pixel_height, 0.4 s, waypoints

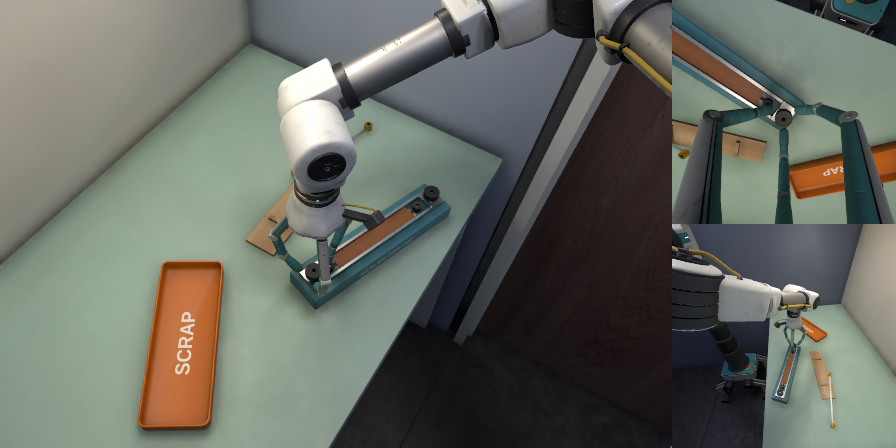R 7 823 488, 0 100 0, -71 0 -71, 38, tips 0 -26 199, 22 13 199, -22 12 199. Base. Camera 881, 4 82 58, 100 -5 0

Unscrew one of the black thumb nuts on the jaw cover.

R313270058500516500501t500500500i499500500m500500500 B500500500
